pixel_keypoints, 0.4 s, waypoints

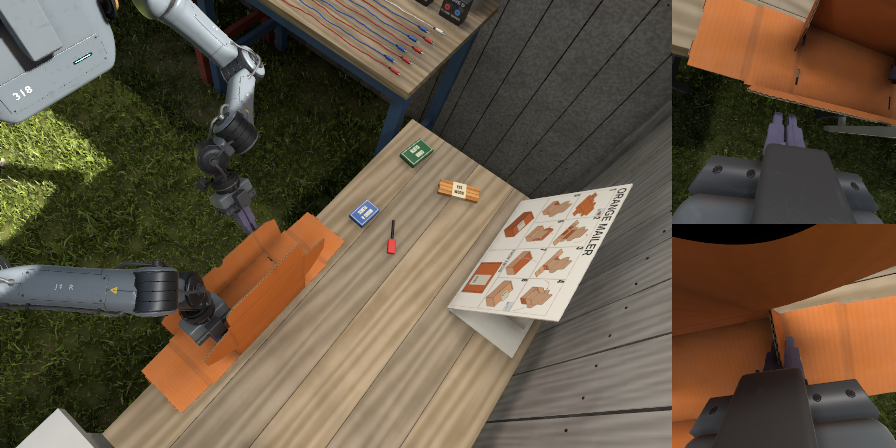R -255 263 969, 20 65 73, -65 65 -40, 7. L -218 9 1078, 31 78 55, -61 60 -52, 7. Base. Camera 1025, 10 -45 -89

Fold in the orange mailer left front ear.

R365630512391664509385674511 L422450505431512509440501513 B500500500
